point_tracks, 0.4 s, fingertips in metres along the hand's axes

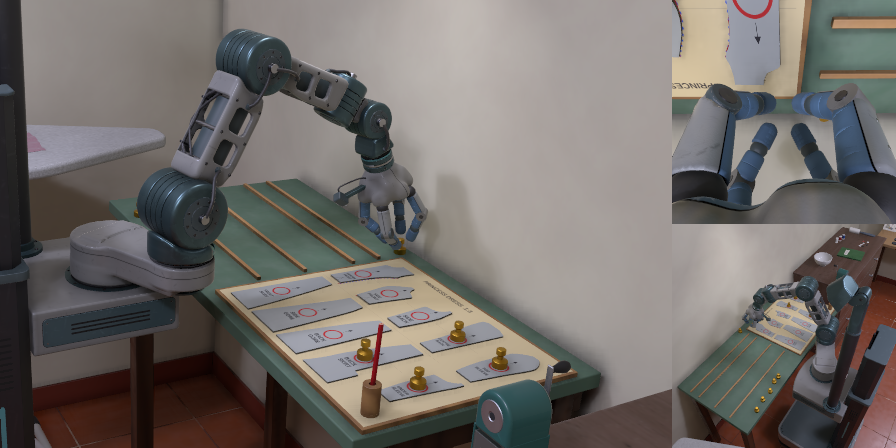R 122 20 1964, 25 82 51, 23 -56 80, 30, tips 0 -25 158, 25 0 157, 0 25 157, -24 0 157. Base. Camera 770, 7 -93 -35
0: (383.0, 181.8, 1.903)
1: (394.4, 240.7, 1.944)
2: (399.0, 226.2, 1.984)
3 thumb: (0.000, -0.025, 0.158)
4 index: (0.025, 0.000, 0.157)
5 middle: (0.000, 0.025, 0.157)
6 ring: (-0.024, 0.000, 0.157)
base: (0.000, 0.000, 0.000)

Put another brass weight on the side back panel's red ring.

0: (385.5, 172.6, 1.965)
1: (398.5, 229.1, 2.008)
2: (402.8, 214.6, 2.047)
3 thumb: (0.000, -0.024, 0.157)
